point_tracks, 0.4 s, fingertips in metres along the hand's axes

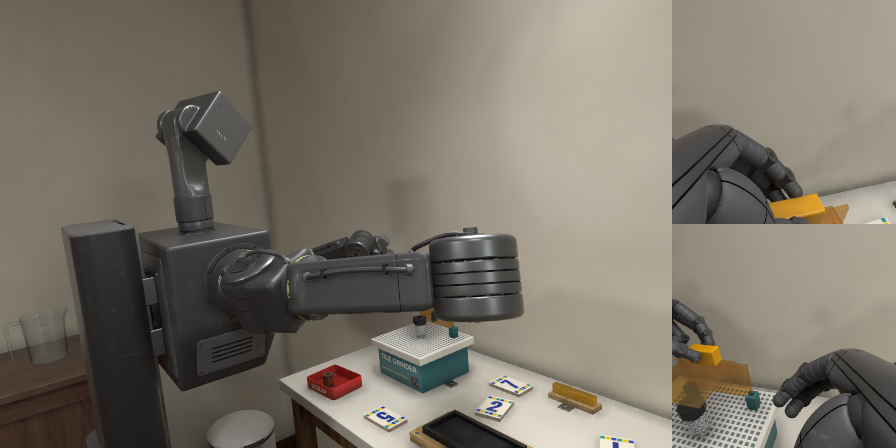R 224 183 992, -29 65 70, 86 -15 49, 44, tips 12 11 104, 20 67 105, 6 68 106, -8 34 55, -18 33 50. L 226 161 1155, 47 72 -51, -82 15 -55, 11, tips 12 -27 104, 20 -51 105, 5 -51 105, -9 -36 47, -18 -35 43. Base. Camera 1321, -10 -99 -13
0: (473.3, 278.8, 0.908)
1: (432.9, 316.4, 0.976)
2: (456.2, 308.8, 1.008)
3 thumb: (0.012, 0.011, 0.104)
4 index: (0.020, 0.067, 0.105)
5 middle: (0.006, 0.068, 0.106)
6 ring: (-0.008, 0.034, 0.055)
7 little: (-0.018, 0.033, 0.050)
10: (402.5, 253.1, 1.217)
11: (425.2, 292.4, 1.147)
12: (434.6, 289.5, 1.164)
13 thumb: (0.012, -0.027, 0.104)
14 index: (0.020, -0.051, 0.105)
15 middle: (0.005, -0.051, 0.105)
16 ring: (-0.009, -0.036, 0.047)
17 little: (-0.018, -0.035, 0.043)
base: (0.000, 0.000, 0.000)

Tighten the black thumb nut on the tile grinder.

0: (473.2, 278.8, 0.908)
1: (432.9, 316.4, 0.976)
2: (456.2, 308.8, 1.008)
3 thumb: (0.012, 0.010, 0.104)
10: (402.9, 258.5, 1.218)
11: (427.3, 297.6, 1.151)
12: (433.3, 295.6, 1.162)
13 thumb: (0.015, -0.042, 0.099)
14 index: (0.018, -0.044, 0.103)
15 middle: (0.005, -0.045, 0.103)
